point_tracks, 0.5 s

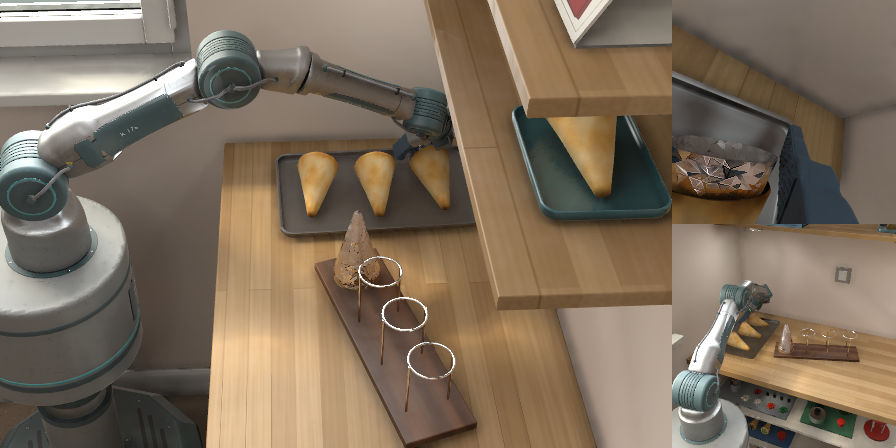R 227 -180 2049, 25 11 96, 93 -30 -21, 90. Base. Camera 1291, 0 -75 -66
0: (435.1, 124.9, 1.934)
1: (419.0, 145.3, 2.061)
2: (469.1, 128.3, 2.038)
base: (0.000, 0.000, 0.000)

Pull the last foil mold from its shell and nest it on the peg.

0: (433.4, 124.7, 1.933)
1: (417.2, 144.6, 2.061)
2: (467.5, 127.8, 2.037)
